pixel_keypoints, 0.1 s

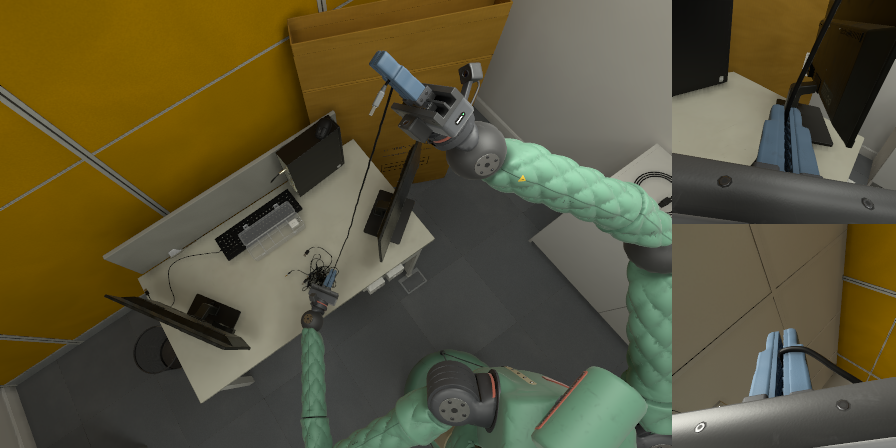R 59 -203 512, -74 -44 -51, -37 -37 85, 3. L -12 196 1633, 39 -87 31, 92 34 -20, 3. Camera 1830, -8 -32 -94

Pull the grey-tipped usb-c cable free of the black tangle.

R603344507549264514542263506 L482611501496570502494569501
